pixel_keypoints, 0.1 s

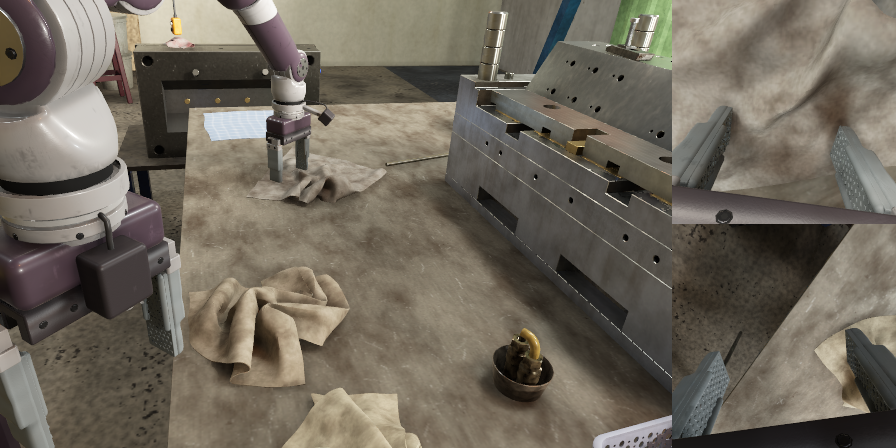R -158 105 348, -4 88 47, 52 -38 76, 94. L -103 -120 1119, -4 88 47, -56 37 -74, 80. Camera 1198, 4 -88 -47

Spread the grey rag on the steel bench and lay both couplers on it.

R235495500188812500334659500 L451340499436430500466410497
